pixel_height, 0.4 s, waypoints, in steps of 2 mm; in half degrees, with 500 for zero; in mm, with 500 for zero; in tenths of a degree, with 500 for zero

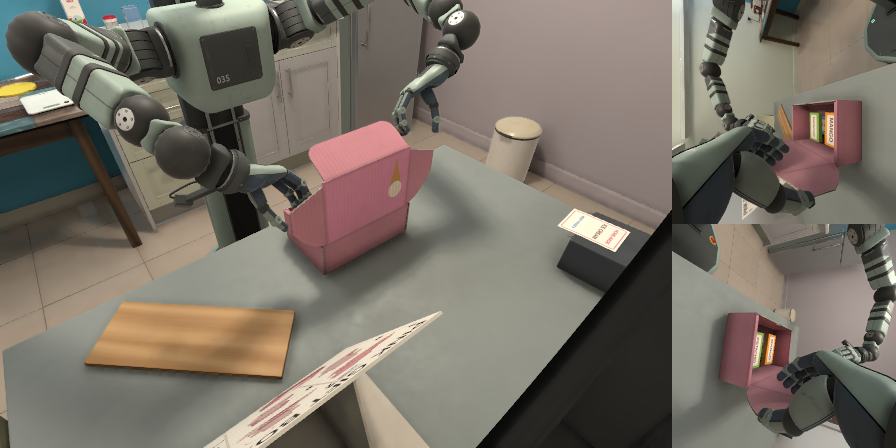R -87 404 496, 53 81 -25, 41 2 91, 39, tips 13 14 104, 18 65 106, 3 66 105, -11 66 102. L 155 350 696, 9 83 -55, 98 4 21, 54, tips 13 -6 105, 18 -73 105, 3 -73 105, -11 -73 102. Base. Camera 1379, -2 65 76, 100 3 0

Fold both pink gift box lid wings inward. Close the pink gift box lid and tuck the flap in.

R283210502496471497516t500492500i500508500m500508500r500508500 L432143503490544486501t500500500i499499500m500499500r500499500 B500500500
